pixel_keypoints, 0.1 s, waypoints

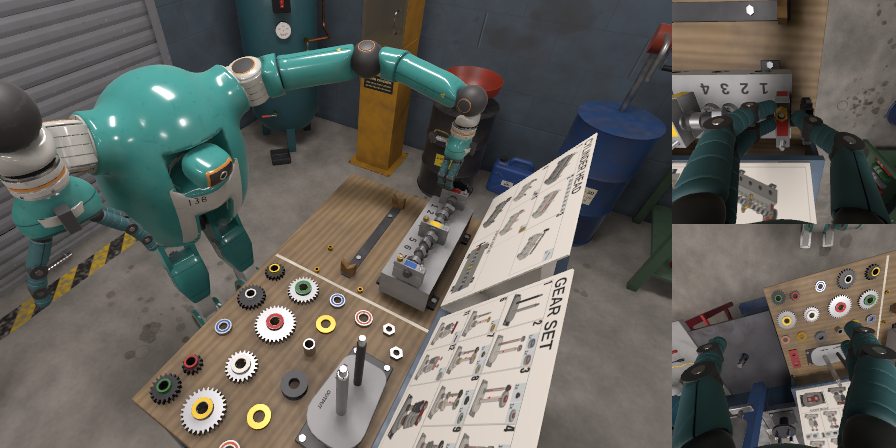R -340 60 543, 0 72 70, 69 -51 52, 126, tips 0 -75 146, 12 74 147, -12 74 147. L 315 -121 1058, -2 72 69, 58 -56 60, 16, tips 0 17 145, 12 -16 146, -12 -16 146. Base. Camera 1629, 1 -72 -70

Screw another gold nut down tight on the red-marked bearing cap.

R221467502209607501312521501 L621378501610429500611439502t500499500i500500500m500500500 B500500500
